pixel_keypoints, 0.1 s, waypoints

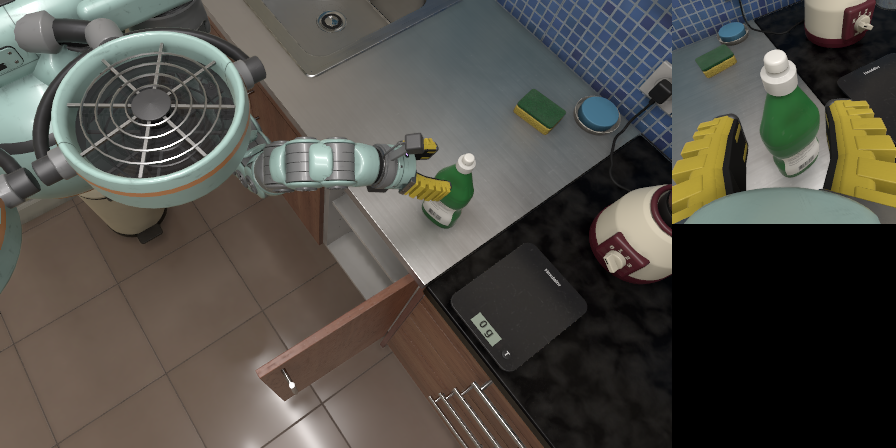R 165 -91 800, 88 -1 47, 21 90 -38, 53. Camera 1282, 4 -40 -92

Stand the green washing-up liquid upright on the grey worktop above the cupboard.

R527414491581393491593445493
